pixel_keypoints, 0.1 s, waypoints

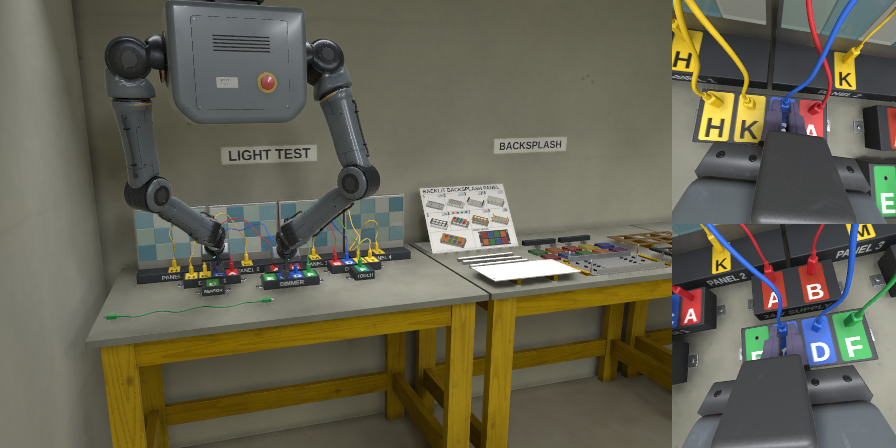R -190 155 1791, -18 51 84, 97 -7 25, 12. L -431 151 1830, -12 54 83, 98 -5 17, 12. Base. Camera 595, -2 -98 -21

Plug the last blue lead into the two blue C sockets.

R451547500445572500450570499 L379542500384568498379568499 B500500500
